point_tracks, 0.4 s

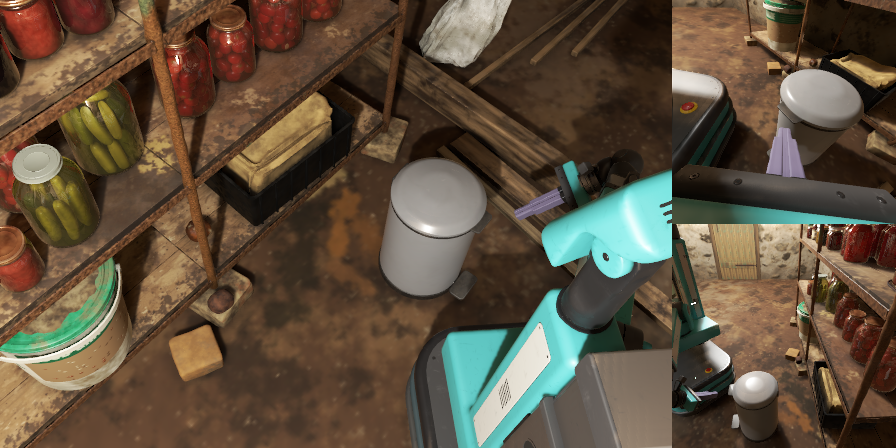R 461 -26 1673, -79 41 46, -12 -83 54, 0. Camera 1760, 4 -55 -84
0: (565.3, 191.8, 1.618)
1: (521.0, 216.0, 1.667)
2: (518.8, 209.4, 1.678)

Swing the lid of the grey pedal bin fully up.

0: (562.4, 196.9, 1.636)
1: (518.7, 220.8, 1.685)
2: (516.5, 214.2, 1.696)
